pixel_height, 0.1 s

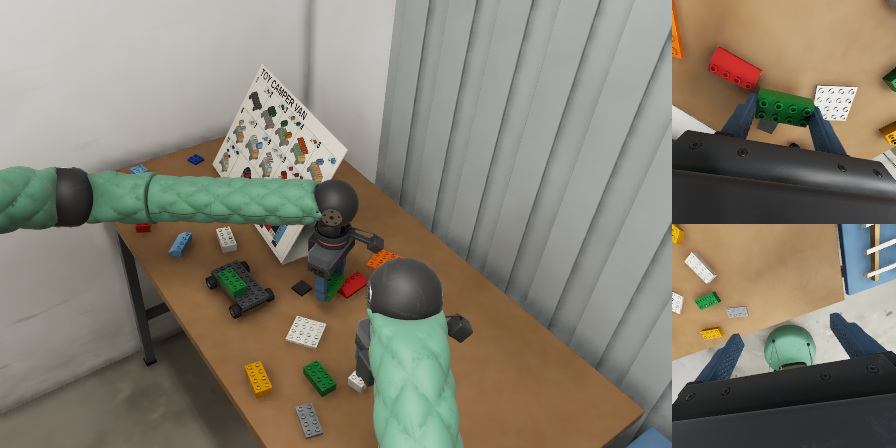R 106 737 498, 0 100 0, 46 0 -89, 110. L 37 924 897, 1 100 0, -47 0 -88, 63. Base. Camera 993, 3 65 76, 100 -5 0

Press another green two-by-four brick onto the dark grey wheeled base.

L308276077499462501490 B500500500
